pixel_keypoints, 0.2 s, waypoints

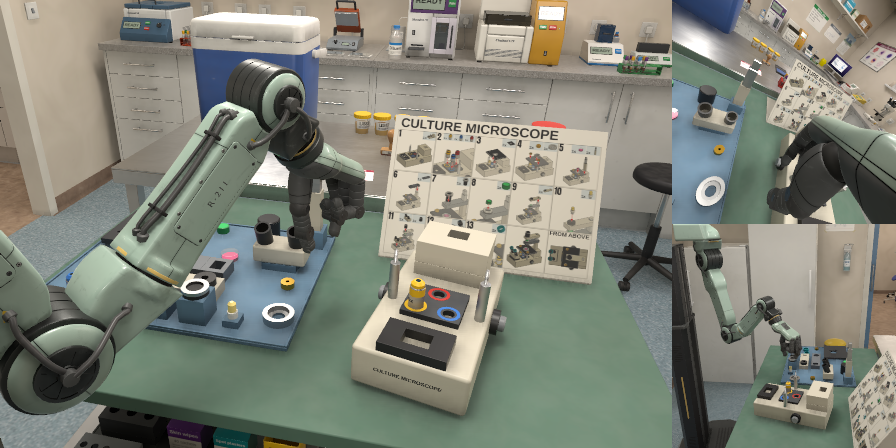R -21 14 794, -1 90 45, 62 -34 71, 24, tips 20 26 149, 20 86 150, 8 52 89, -13 49 80. Camera 561, 3 -89 -45

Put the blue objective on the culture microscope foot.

R417409534412528528430508536t500500500i500500500m500500500r500500500
